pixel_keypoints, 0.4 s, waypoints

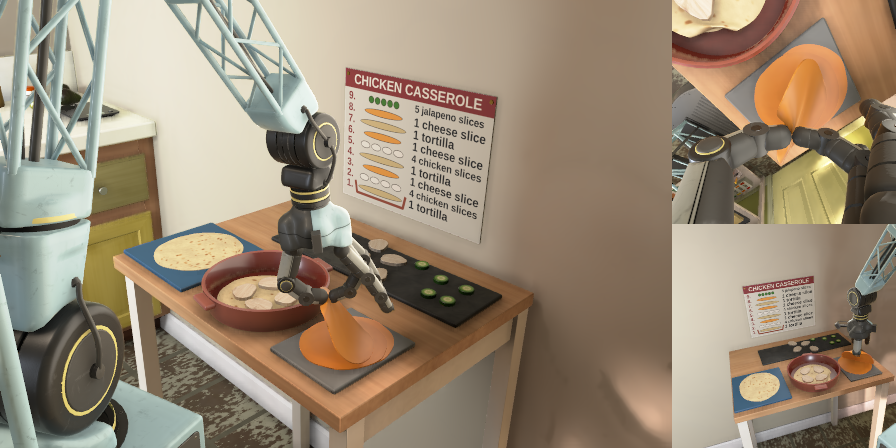R -20 126 1043, 10 90 42, 99 -13 4, 0, tips 0 -4 157, 30 94 176, 0 19 159, -30 99 175. Base. Camera 1496, 2 -92 -40

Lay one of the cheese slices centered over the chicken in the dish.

R495439502497543499509544492t500503498i500500500m500494498r500501500 B500500500
